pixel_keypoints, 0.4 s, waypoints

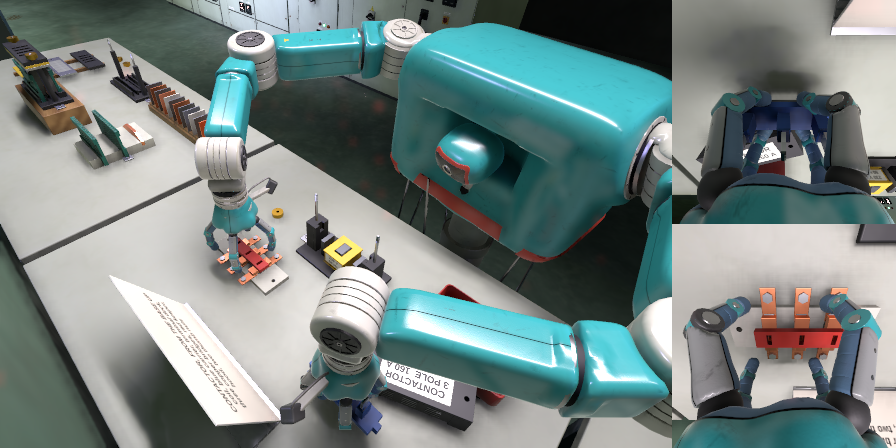R -189 44 735, -3 70 71, 1 71 -70, 95, tips 0 -53 123, 55 0 123, 0 55 123, -56 0 123. L 10 241 516, -2 71 70, -100 -1 -2, 43, tips 0 27 123, 27 0 123, 0 -29 123, -28 0 122. Base. Camera 588, 3 -71 -70

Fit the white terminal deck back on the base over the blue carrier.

R398478524412514516403573526t500503500i492500500m500493500r507500500 L511544542491623535524624535t500483493i475500489m500525489r525500489 B500500500
